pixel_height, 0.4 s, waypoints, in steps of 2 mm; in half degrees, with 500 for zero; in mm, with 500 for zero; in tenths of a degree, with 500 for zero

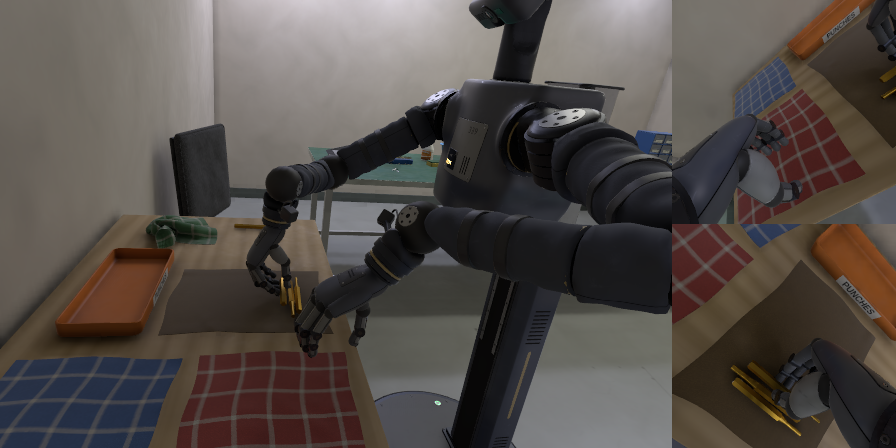R -78 445 758, 46 88 8, -84 47 -26, 8, tips 15 34 124, 20 58 126, 4 56 125, -12 53 121, -28 53 109. L 31 387 516, 0 100 0, 99 0 16, 52, tips 15 -14 124, 21 -81 125, 4 -81 125, -12 -81 122, -27 -83 109. Base. Camera 1279, 3 36 93, 100 -9 0

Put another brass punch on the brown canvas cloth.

R280287416500500500492t500520492i500487495m501496498r500498499l500501500 L332338446500500500499t500500500i500501499m500500500r500500500
